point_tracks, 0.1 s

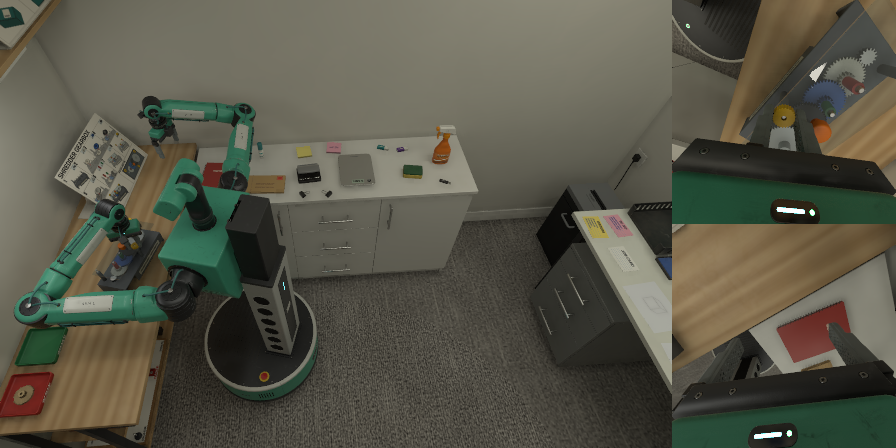R -745 -344 1779, 0 61 79, 28 -76 59, 110. L -782 81 1547, 0 61 79, -95 26 -20, 26. Base. Camera 1406, 0 -61 -79
0: (158.7, 124.2, 1.684)
1: (160.3, 155.5, 1.741)
2: (175.5, 136.7, 1.818)
10: (120.2, 225.2, 1.452)
11: (127.2, 245.6, 1.542)
12: (139.7, 242.4, 1.551)
base: (0.000, 0.000, 0.000)

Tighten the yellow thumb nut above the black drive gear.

0: (158.6, 124.1, 1.684)
1: (160.2, 155.5, 1.741)
2: (175.4, 136.7, 1.818)
10: (120.1, 225.3, 1.451)
11: (125.5, 246.1, 1.540)
12: (140.8, 242.1, 1.552)
